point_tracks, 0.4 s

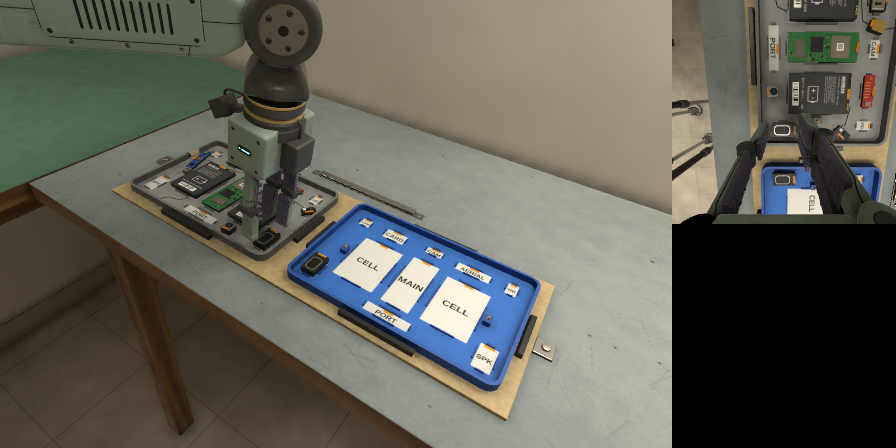R -92 -9 547, -18 72 67, 56 -49 67, 37. Camera 381, 7 -78 -62
0: (270.6, 135.7, 0.467)
1: (247.4, 226.9, 0.528)
2: (277.5, 205.7, 0.567)

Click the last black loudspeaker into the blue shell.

0: (271.4, 148.7, 0.477)
1: (248.2, 236.6, 0.538)
2: (277.8, 215.2, 0.576)
